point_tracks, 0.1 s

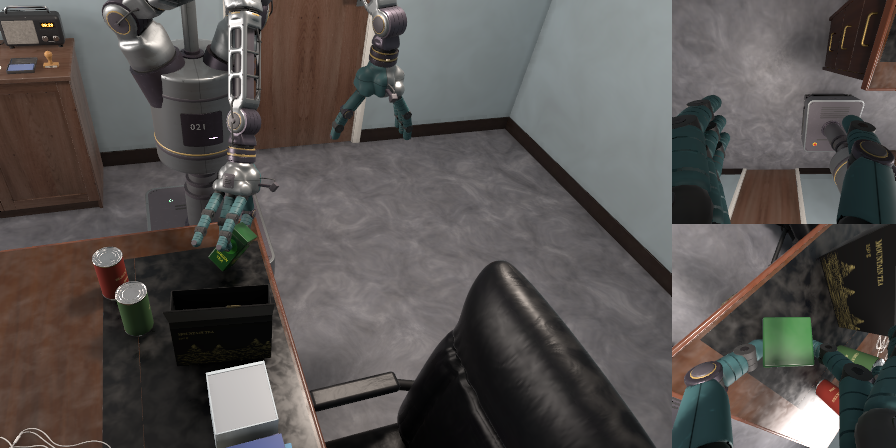R -303 44 1563, -11 97 20, -26 16 -95, 61, tips 0 -44 230, 37 164 206, 0 46 236, -37 164 206. L 112 -306 1683, -11 74 67, -95 13 -29, 202, tips 0 120 232, 37 -117 235, 0 -117 235, -37 -117 235. Camera 1975, 10 -74 -66
0: (237.2, 198.6, 1.540)
1: (240.2, 235.3, 1.602)
2: (228.0, 240.4, 1.524)
3: (0.000, -0.044, 0.230)
4: (0.037, 0.164, 0.206)
5: (0.000, 0.046, 0.236)
6: (-0.037, 0.164, 0.206)
10: (375.5, 94.9, 1.603)
11: (337.2, 130.9, 1.650)
12: (400.8, 125.9, 1.715)
13: (0.000, 0.120, 0.232)
14: (0.037, -0.117, 0.235)
15: (0.000, -0.117, 0.235)
16: (-0.037, -0.117, 0.235)

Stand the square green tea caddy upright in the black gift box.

0: (232.4, 197.9, 1.537)
1: (238.1, 236.3, 1.585)
2: (225.5, 239.5, 1.524)
3: (0.000, -0.039, 0.229)
5: (0.000, 0.038, 0.235)
10: (375.4, 94.9, 1.603)
11: (337.2, 131.0, 1.650)
12: (400.8, 125.8, 1.715)
14: (0.037, -0.117, 0.234)
15: (0.000, -0.117, 0.234)
16: (-0.037, -0.117, 0.234)
